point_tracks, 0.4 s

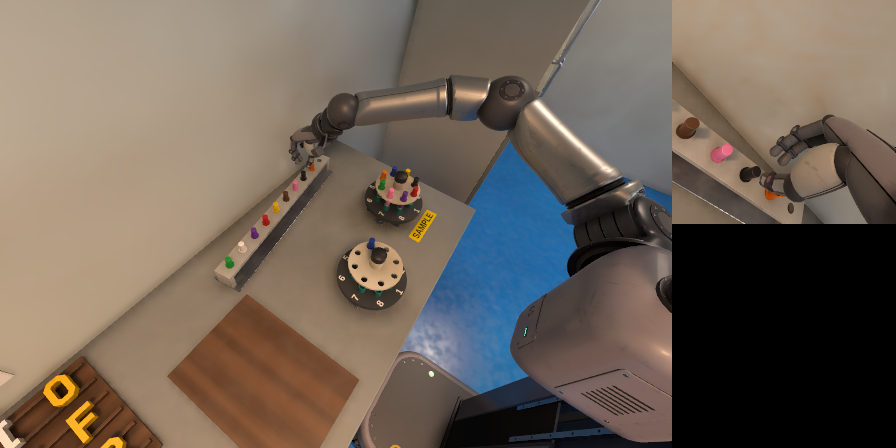R -84 -160 773, -8 61 79, -82 -49 30, 17, tips 13 24 105, 20 54 106, 5 54 106, -8 34 55. Base. Camera 630, 8 -61 -79
0: (302.0, 119.1, 0.679)
1: (308.1, 163.7, 0.768)
2: (296.7, 157.4, 0.779)
3: (0.013, 0.024, 0.105)
4: (0.020, 0.054, 0.106)
5: (0.005, 0.054, 0.106)
6: (-0.008, 0.034, 0.055)
base: (0.000, 0.000, 0.000)

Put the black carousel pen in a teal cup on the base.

0: (302.1, 127.4, 0.695)
1: (309.3, 170.9, 0.782)
2: (295.7, 163.3, 0.796)
3: (0.013, 0.020, 0.105)
4: (0.020, 0.058, 0.106)
5: (0.005, 0.058, 0.106)
